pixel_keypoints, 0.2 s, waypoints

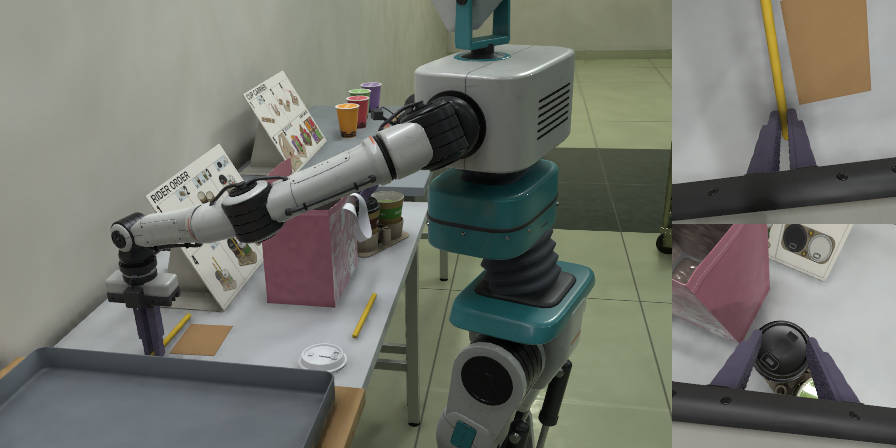R 63 -73 1936, -54 80 28, -5 -36 93, 60. L -359 250 1523, 6 91 42, 97 5 -24, 10. Base. Camera 775, -5 -93 -36

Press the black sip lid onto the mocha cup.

R550403502525469502523454502 L309608500325688501313686500 B500500500
